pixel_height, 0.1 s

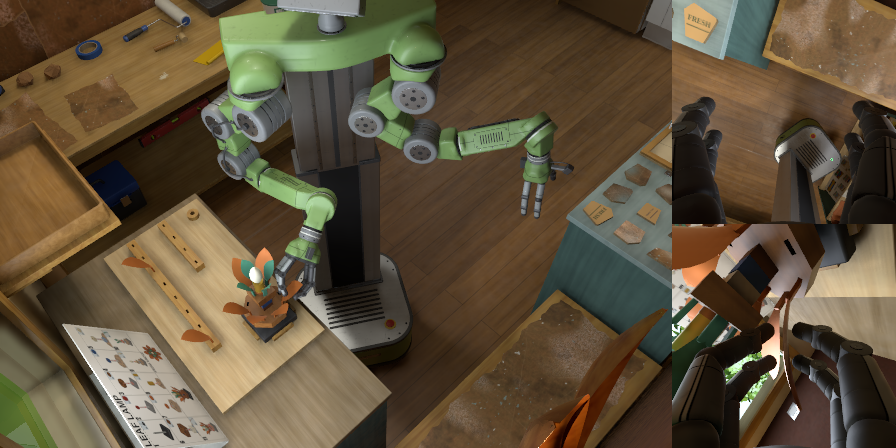R -213 1370 809, -38 53 -76, 82 57 -2, 16, tips 19 -16 147, 18 16 147, -18 16 146, -18 -16 147. L 503 1330 1084, 20 98 -5, -48 5 -88, 126, tips 18 74 147, 18 -74 147, -18 -74 147, -18 74 147. Base. Camera 1540, -5 80 60, 100 6 0

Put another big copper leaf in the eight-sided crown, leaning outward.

R291291182506502498500i500500500m500501499r500500500 L538193209 B500500500
